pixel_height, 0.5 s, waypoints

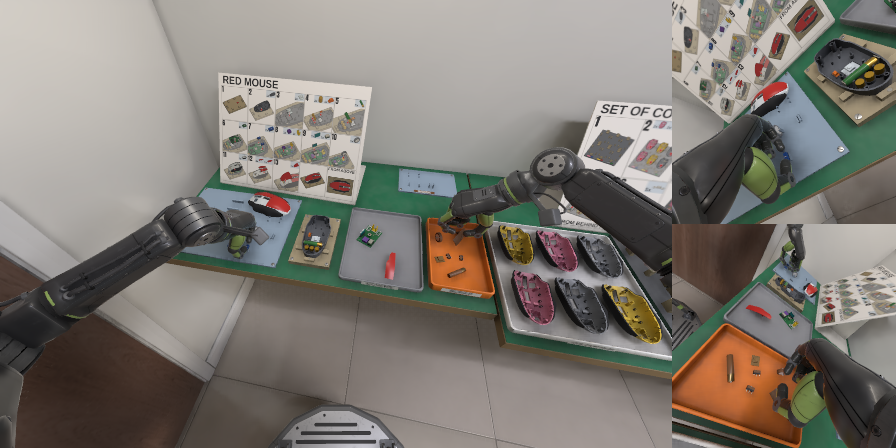R 283 479 397, 1 100 0, -96 1 27, 6, tips 17 32 107, 18 62 108, 6 44 74, -10 40 66, -22 39 60. L -217 515 388, -10 99 -1, -17 -3 -98, 5, tips 17 -32 107, 18 -61 107, 6 -44 74, -10 -40 66, -22 -39 60. Base. Head 0 48. Camera 523, 0 74 67, 100 0 0

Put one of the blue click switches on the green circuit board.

R457234044500500500499t500500500i500499500m500500500r500500500l500500500 L245246007500500500495t501496499i501505499m500500498r500500498l501500498 B500500500 E499500
